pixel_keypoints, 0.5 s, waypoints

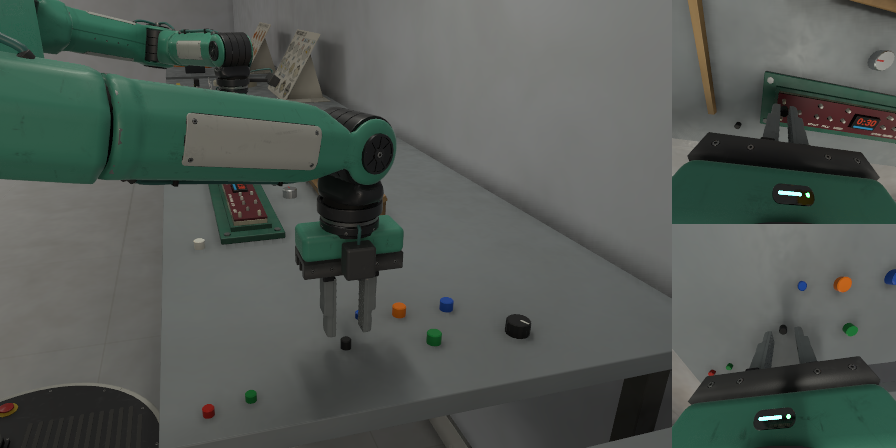R 13 113 641, -1 93 38, 96 -10 26, 31. L -222 -172 1237, -1 93 37, 28 36 -89, 12. Base. Camera 1179, 0 -93 -37

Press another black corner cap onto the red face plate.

R510524511492667513525659508 L399324509403406513402402505 B500500500
